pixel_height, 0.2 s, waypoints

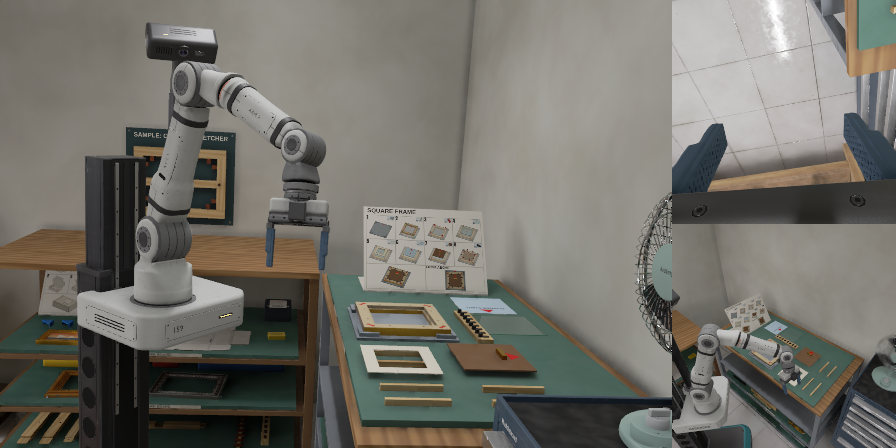R -63 272 1192, -1 97 -26, 100 0 -6, 90. Base. Camera 567, 1 16 99, 100 -5 0

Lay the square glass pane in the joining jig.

R294261296500500500500 B543499562
